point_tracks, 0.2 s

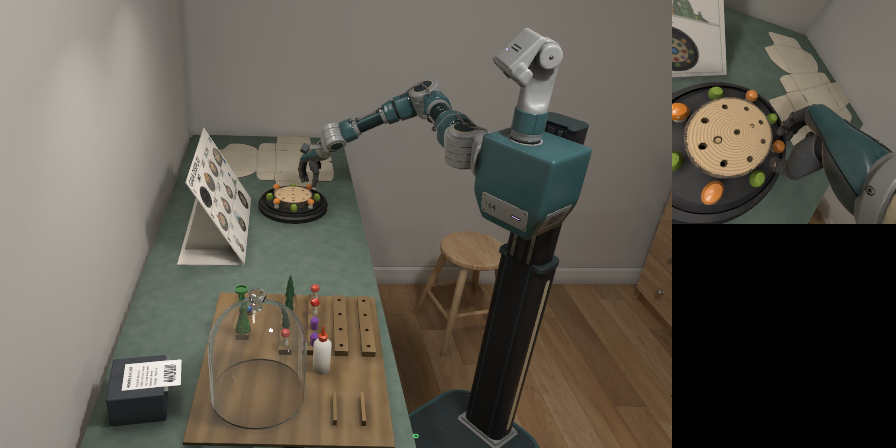R -93 -150 2073, -5 87 49, -62 -41 67, 36, tips 16 21 125, 24 72 126, 6 72 126, -10 40 66, -21 39 59. Base. Camera 965, 6 -87 -49
0: (309.5, 147.9, 2.014)
1: (313.1, 183.0, 2.054)
2: (303.7, 177.1, 2.092)
3: (0.016, 0.021, 0.125)
4: (0.024, 0.072, 0.126)
5: (0.006, 0.072, 0.126)
6: (-0.010, 0.040, 0.066)
7: (-0.021, 0.039, 0.059)
base: (0.000, 0.000, 0.000)

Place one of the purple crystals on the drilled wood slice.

0: (310.1, 148.8, 1.961)
1: (314.0, 184.8, 2.001)
2: (304.0, 178.9, 2.037)
4: (0.024, 0.071, 0.126)
7: (-0.021, 0.040, 0.059)
